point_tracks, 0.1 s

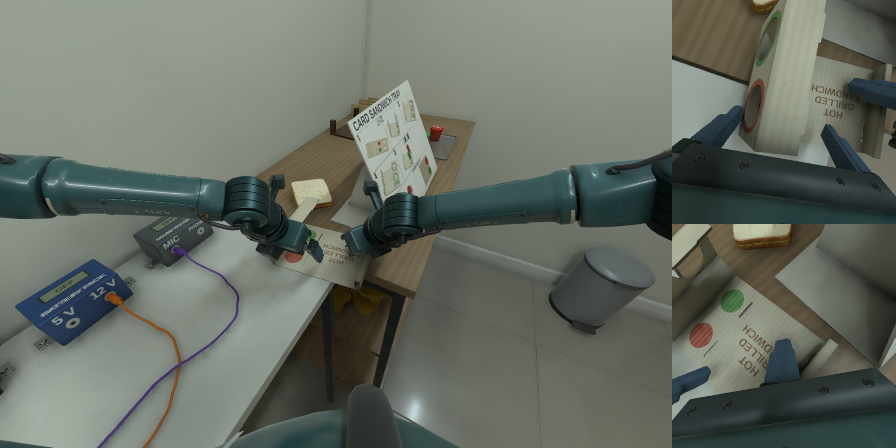R 43 48 609, -30 28 91, 86 -32 39, 0. L -91 53 562, 17 40 90, 93 23 -27, 110. Base. Head 6 40. Camera 444, 0 -77 -64
0: (376.9, 230.2, 0.500)
1: (349.9, 245.3, 0.605)
2: (357.1, 242.2, 0.613)
10: (270.4, 226.3, 0.454)
11: (320.4, 256.4, 0.544)
12: (265.9, 240.5, 0.580)
base: (0.000, 0.000, 0.000)
head: (0.104, 0.699)

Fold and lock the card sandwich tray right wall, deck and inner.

0: (376.0, 234.4, 0.508)
1: (349.7, 249.5, 0.613)
2: (356.9, 246.5, 0.620)
10: (281.7, 229.7, 0.450)
11: (328.9, 259.8, 0.542)
12: (273.7, 242.1, 0.576)
